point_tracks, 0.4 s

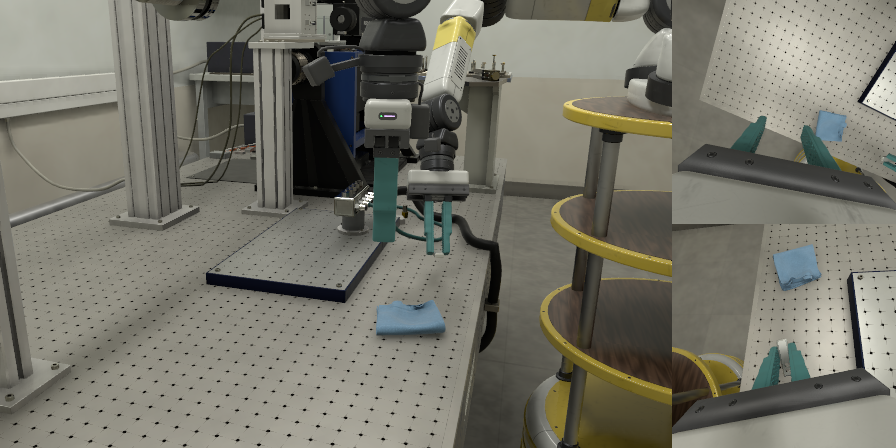R 187 44 1111, -3 97 -25, -100 -2 4, 17. L 57 -2 709, -1 96 29, 9 -29 95, 59. Camera 395, 1 -96 -29
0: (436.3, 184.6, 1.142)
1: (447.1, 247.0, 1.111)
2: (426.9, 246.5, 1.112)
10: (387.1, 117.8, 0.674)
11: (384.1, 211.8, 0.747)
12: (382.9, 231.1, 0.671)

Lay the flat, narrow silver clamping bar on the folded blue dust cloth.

0: (435.5, 184.4, 1.146)
1: (442.6, 246.4, 1.115)
2: (431.7, 246.2, 1.115)
10: (386.7, 118.2, 0.674)
11: (383.7, 212.1, 0.747)
12: (382.4, 231.6, 0.671)
